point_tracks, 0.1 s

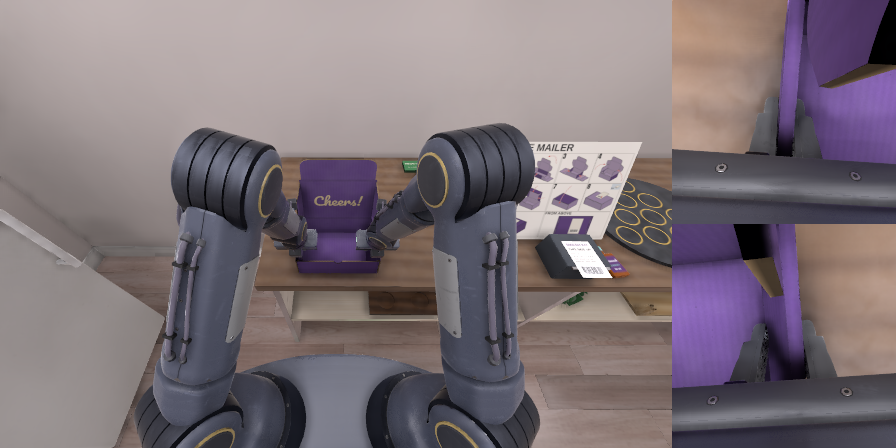R 109 70 809, -1 27 96, 100 1 1, 27. L -107 69 812, 0 27 96, 100 0 0, 9. Base. Head 0 52. Camera 1511, 0 -61 -79
0: (377.3, 237.5, 0.693)
1: (363.1, 246.0, 0.809)
2: (378.7, 246.2, 0.809)
10: (294.1, 237.0, 0.697)
11: (304.7, 245.5, 0.812)
12: (295.2, 245.5, 0.812)
base: (0.000, 0.000, 0.000)
head: (0.000, 0.908)

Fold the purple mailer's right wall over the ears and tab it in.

0: (380.3, 237.1, 0.694)
1: (367.7, 246.2, 0.809)
2: (379.9, 246.2, 0.809)
10: (294.3, 238.4, 0.700)
11: (304.3, 246.8, 0.816)
12: (295.7, 246.7, 0.816)
head: (-0.002, 0.908)
